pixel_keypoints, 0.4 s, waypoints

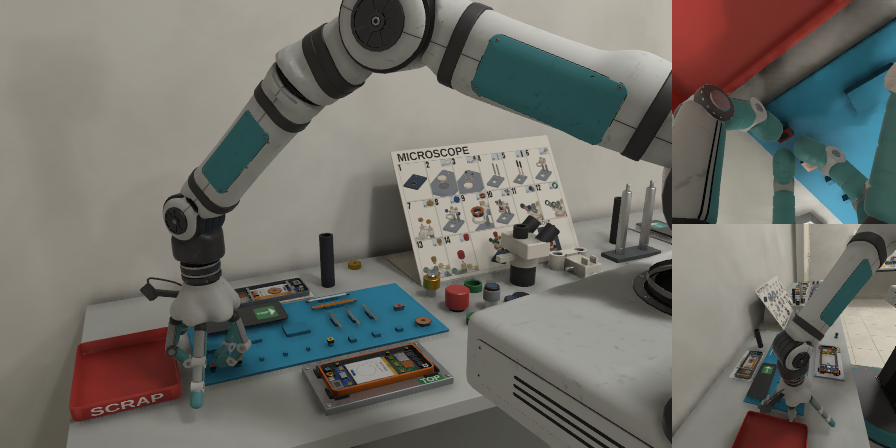R -197 224 901, 4 95 31, 94 -14 31, 16, tips 0 -16 133, 112 -37 129, 10 13 133, -10 13 133, -112 -37 129. Base. Camera 501, -4 -95 -31

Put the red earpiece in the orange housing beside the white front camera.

R368608502364714501390705502t500501500i499501501m500499500r500500500l500500500
